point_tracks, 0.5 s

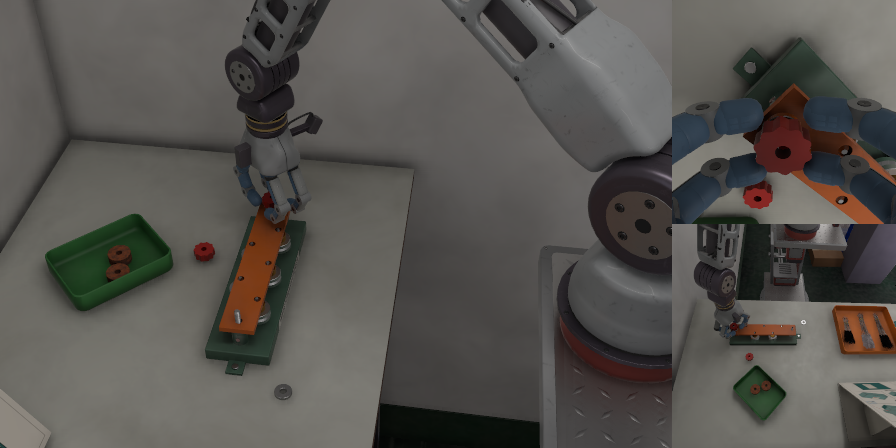R -96 -26 1388, 1 75 66, 60 53 -61, 21, tips 18 -18 131, 18 19 131, -18 19 131, -18 -18 130. Base. Camera 972, -2 -74 -67
0: (267.5, 142.7, 1.309)
1: (265.1, 199.1, 1.401)
2: (280.0, 212.9, 1.376)
3: (0.018, -0.018, 0.131)
4: (0.018, 0.019, 0.131)
5: (-0.018, 0.019, 0.131)
6: (-0.018, -0.018, 0.130)
base: (0.000, 0.000, 0.000)

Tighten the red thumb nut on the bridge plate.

0: (266.8, 142.6, 1.309)
1: (267.6, 201.0, 1.397)
2: (277.4, 210.8, 1.379)
3: (0.018, -0.012, 0.131)
4: (0.018, 0.011, 0.131)
5: (-0.018, 0.011, 0.131)
6: (-0.018, -0.011, 0.130)
